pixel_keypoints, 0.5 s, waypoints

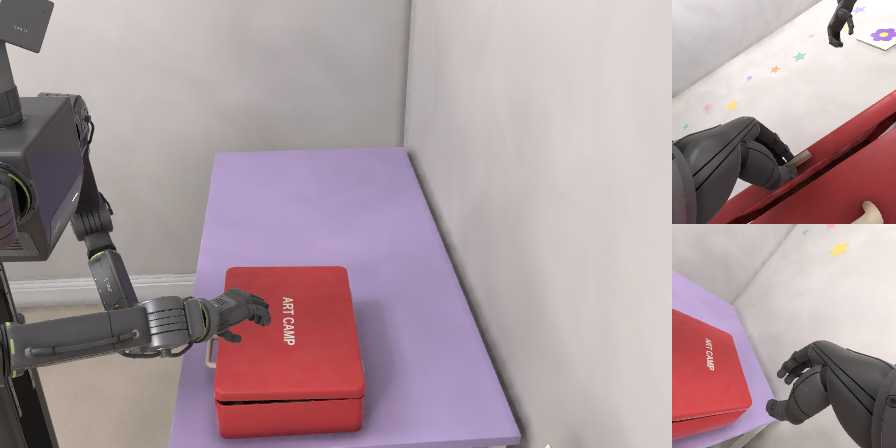R -149 168 1134, 27 60 75, 56 -73 38, 29, tips 12 19 104, 18 60 105, 3 61 105, -11 61 102, -23 62 92. L -275 223 1538, 94 35 5, -33 82 46, 3, tips 13 -32 104, 17 -47 105, 3 -47 104, -10 -48 103, -23 -44 92. Base. Camera 1097, 0 -86 -51

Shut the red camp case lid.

R379593500398671499418632501t500500500i500500500m500500500r500499500l500499500 L325624501375656500376648502t504471484i499515493m501510495r501508497 B500499500
